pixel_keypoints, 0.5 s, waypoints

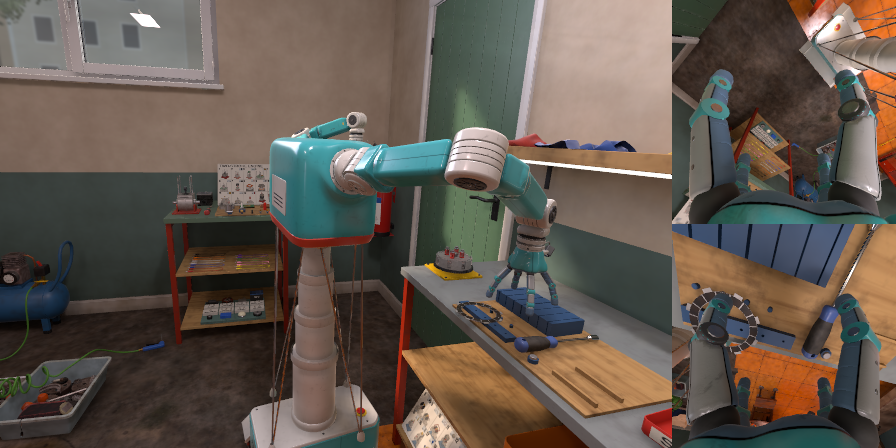R 454 179 875, -3 97 25, -23 23 -94, 126, tips 0 -73 123, 73 0 123, 0 73 123, -73 0 123. L 84 -238 1591, -3 97 24, 36 23 -90, 126, tips 0 73 123, 73 0 123, 0 -73 123, -73 0 123. Base. Camera 482, 3 -97 -24

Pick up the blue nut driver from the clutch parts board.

R707555420675609428723655416t500500500i500500500m500500500r500500500 L519378500 B500500500
